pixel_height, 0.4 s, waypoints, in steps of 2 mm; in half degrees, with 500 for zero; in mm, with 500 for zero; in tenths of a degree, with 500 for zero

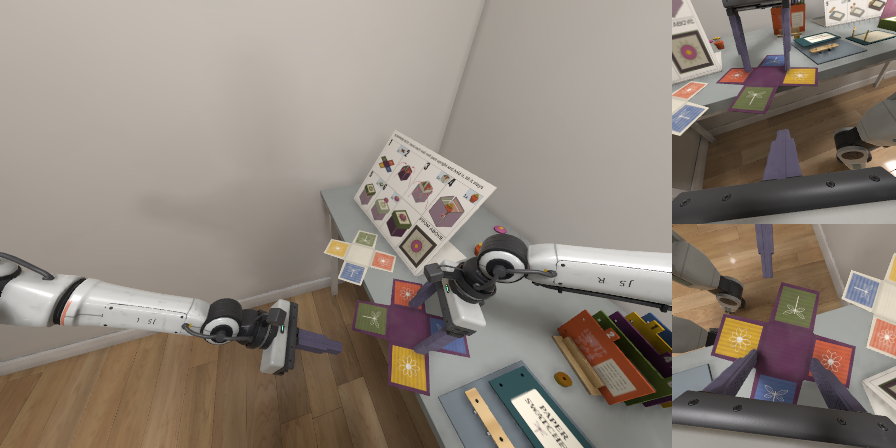R 192 519 242, -27 96 4, 13 0 99, 97. L -1 558 206, 79 62 5, 7 0 -100, 0. Base. Camera 1315, 0 65 76, 100 0 0

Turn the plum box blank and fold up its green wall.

R411321395500468500500 L335347378501501500500 B500500500
